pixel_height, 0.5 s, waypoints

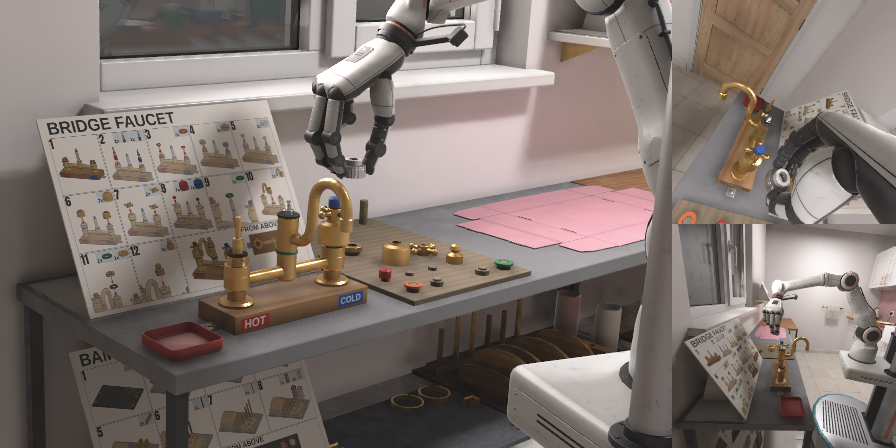R 41 358 1698, 0 100 -2, -88 -1 -48, 30, tips 22 38 176, 33 91 178, 9 88 177, -14 61 80, -31 60 73. Base. Camera 559, 1 26 97, 100 -4 0

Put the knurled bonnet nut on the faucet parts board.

R363222089501555499485t501511498i499493498m500495498r500500500l501500500 B500500500
